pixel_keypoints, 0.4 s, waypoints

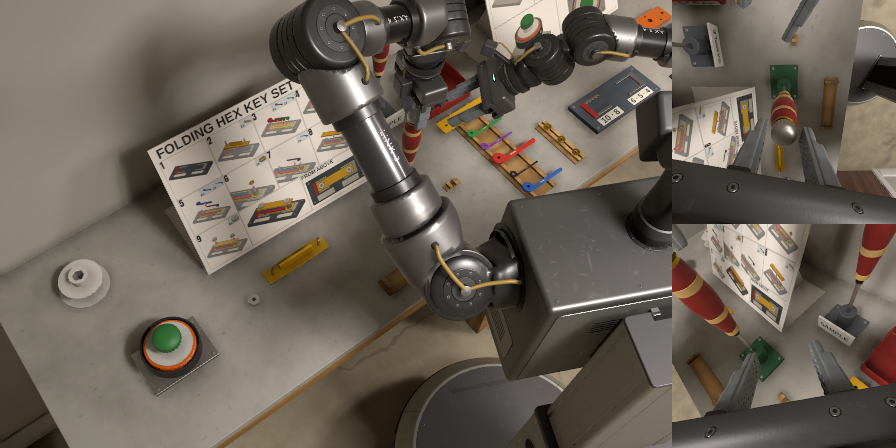R 234 -231 1467, -76 34 56, -1 -86 51, 55. L 145 -202 1347, -1 51 86, 38 80 -47, 36. Camera 1359, 0 -51 -86

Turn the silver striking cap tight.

R668286500 L585266500592338507563330493
